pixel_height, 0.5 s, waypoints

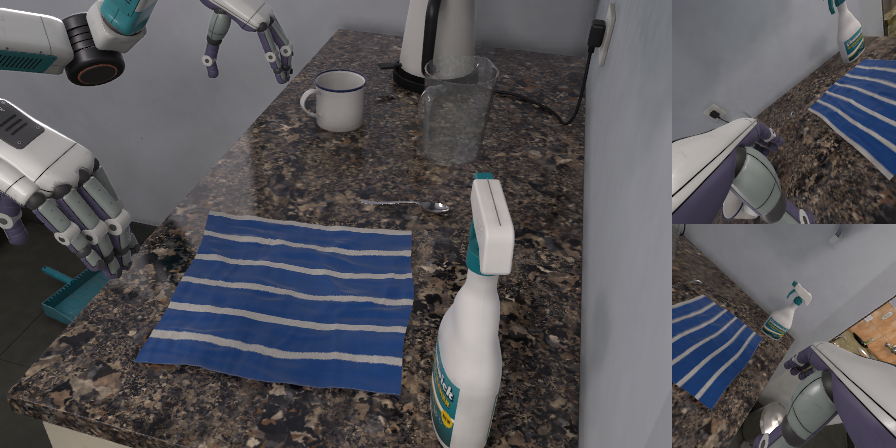R -231 354 463, 0 100 0, 98 0 -22, 92, tips 15 -6 122, 21 101 120, 4 101 123, -12 101 120, -28 99 100. L -127 390 920, 0 100 0, -98 0 20, 92, tips 15 6 122, 21 -101 120, 4 -101 123, -12 -101 120, -28 -99 100. Camera 574, 0 59 81, 100 -1 0

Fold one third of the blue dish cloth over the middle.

R165269176502515497471t500515500i500488502m500489500r500485500l501488506 L284107150496481498461t500480500i500521503m500521500r500521500l500513505
